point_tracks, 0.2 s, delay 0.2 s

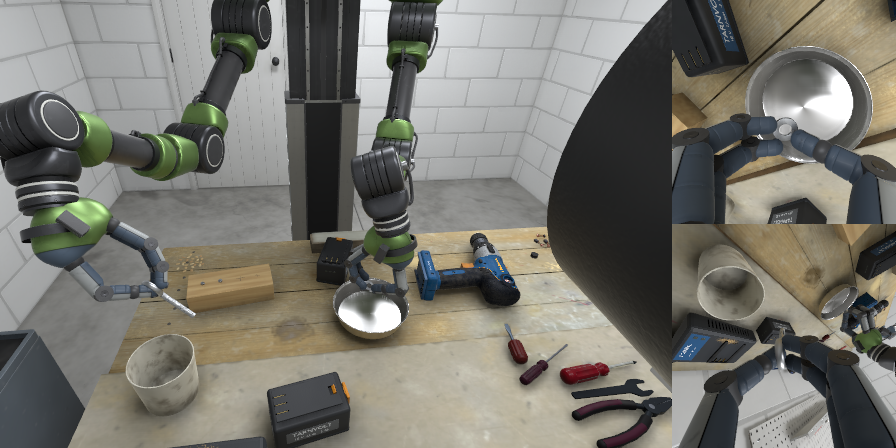R -250 82 488, 64 65 40, 43 -74 52, 0, tips 0 -7 144, 12 6 146, -12 6 146. L 61 123 694, -28 75 60, 80 53 -28, 9, tips 0 15 129, 12 -15 130, -12 -7 131. Camera 539, 3 -84 -54
0: (67.3, 226.4, 0.440)
1: (145.5, 289.9, 0.483)
2: (155.8, 277.7, 0.493)
3: (0.000, -0.007, 0.144)
4: (0.012, 0.006, 0.146)
5: (-0.012, 0.006, 0.146)
10: (389.8, 242.1, 0.622)
11: (372.6, 290.9, 0.691)
12: (360.3, 282.3, 0.698)
13: (0.000, 0.015, 0.129)
14: (0.012, -0.015, 0.130)
15: (-0.012, -0.007, 0.131)

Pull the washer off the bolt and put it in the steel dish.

0: (74.4, 243.0, 0.416)
1: (139.2, 314.1, 0.473)
2: (151.0, 302.1, 0.485)
3: (0.000, 0.013, 0.133)
4: (0.012, -0.014, 0.135)
5: (-0.012, -0.014, 0.134)
10: (386.8, 265.9, 0.650)
11: (368.9, 309.1, 0.719)
12: (360.6, 303.2, 0.725)
13: (0.000, 0.009, 0.125)
14: (0.012, -0.010, 0.128)
15: (-0.012, -0.004, 0.129)
